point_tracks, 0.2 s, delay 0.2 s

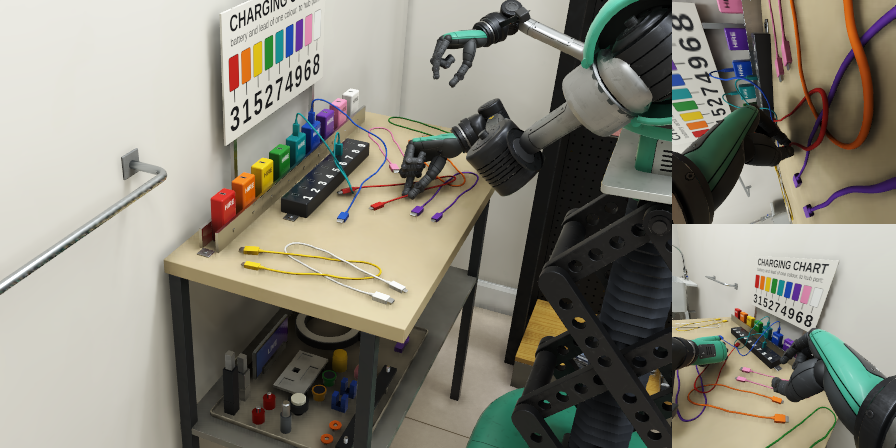R 239 -321 1746, -34 94 -8, -89 -35 -30, 14, tips 15 27 124, 15 67 126, 6 44 74, -10 40 66, -22 39 60. L 147 -66 1592, -45 86 -24, 83 30 -47, 0, tips 15 -39 126, 17 -53 126, 6 -45 63, -10 -43 57, -22 -41 51. Base. Camera 744, 4 -87 -50
0: (462.4, 26.0, 1.756)
1: (450.8, 79.4, 1.751)
2: (437.7, 73.1, 1.741)
3: (0.015, 0.027, 0.124)
4: (0.015, 0.067, 0.126)
5: (0.006, 0.044, 0.074)
6: (-0.010, 0.040, 0.066)
7: (-0.022, 0.039, 0.060)
10: (433.9, 139.8, 1.621)
11: (412.9, 191.4, 1.587)
12: (404.1, 188.5, 1.597)
13: (0.015, -0.039, 0.126)
14: (0.017, -0.053, 0.126)
15: (0.006, -0.045, 0.063)
16: (-0.010, -0.043, 0.057)
17: (-0.022, -0.041, 0.051)
base: (0.000, 0.000, 0.000)

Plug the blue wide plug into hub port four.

4: (0.015, 0.067, 0.125)
5: (0.006, 0.044, 0.075)
7: (-0.021, 0.039, 0.060)
10: (433.9, 139.9, 1.621)
11: (413.9, 191.8, 1.586)
12: (403.0, 188.3, 1.598)
13: (0.015, -0.031, 0.124)
14: (0.015, -0.063, 0.126)
15: (0.006, -0.044, 0.070)
16: (-0.010, -0.041, 0.063)
17: (-0.021, -0.039, 0.055)
